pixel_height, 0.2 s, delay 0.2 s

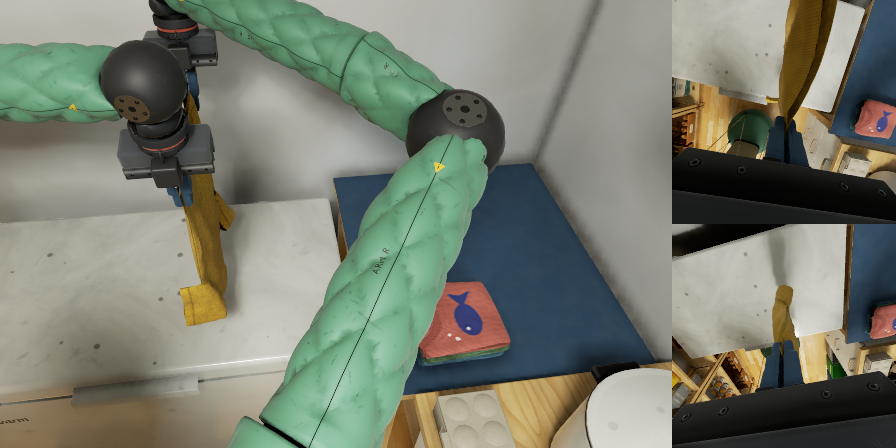R -240 508 766, 2 99 -14, 99 0 15, 3. L -206 507 530, -2 98 17, 99 0 15, 3. Camera 945, 2 73 69, 100 -3 0

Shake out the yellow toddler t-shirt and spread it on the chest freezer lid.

R191102438500500500498 L182195438500500500497
